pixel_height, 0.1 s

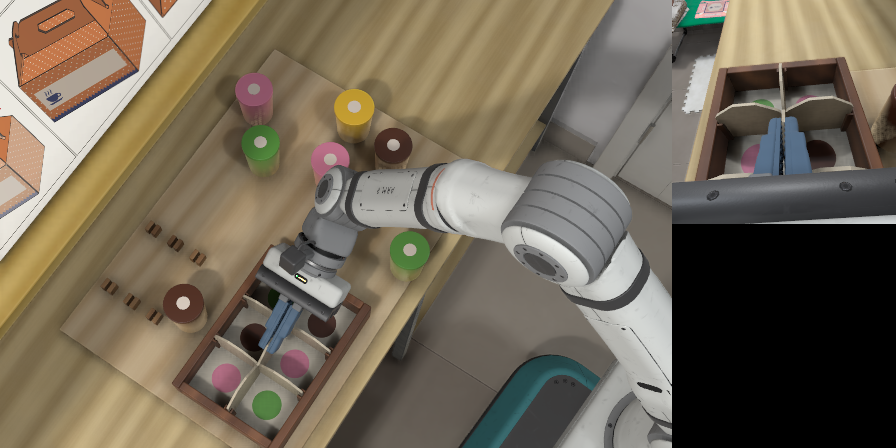R -86 1252 284, -46 55 -70, -84 0 55, 2. Base. Camera 1334, 0 94 34, 100 0 0

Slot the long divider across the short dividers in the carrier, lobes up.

R270340082500500500512 B500500500
